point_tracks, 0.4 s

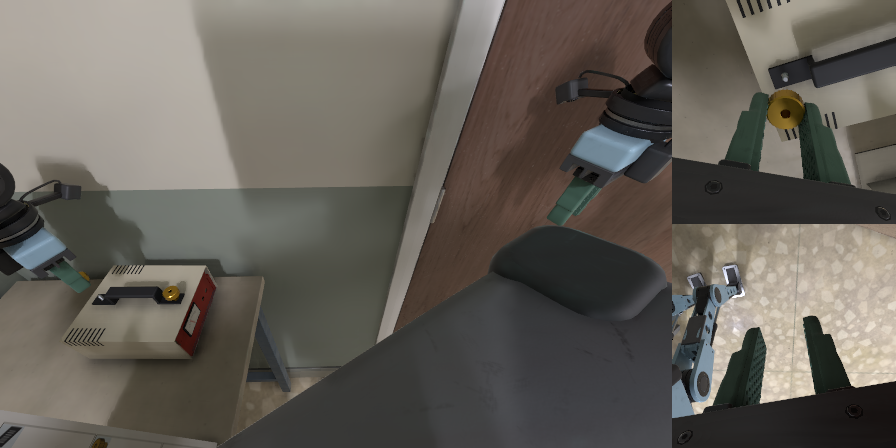R 325 -20 382, 0 71 70, 86 -36 36, 30. L -454 97 472, 0 71 70, 86 35 -36, 25. Base. Camera 565, 0 -71 -70
0: (631.5, 126.9, 0.298)
1: (556.5, 215.3, 0.372)
2: (576.1, 203.1, 0.391)
10: (16.5, 231.3, 0.388)
11: (80.3, 284.6, 0.464)
12: (67.0, 273.6, 0.480)
base: (0.000, 0.000, 0.000)

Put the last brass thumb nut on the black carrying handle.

0: (632.9, 126.6, 0.296)
1: (557.3, 215.3, 0.371)
2: (577.0, 202.9, 0.389)
10: (22.9, 233.7, 0.395)
11: (80.7, 282.7, 0.476)
12: (75.0, 277.6, 0.483)
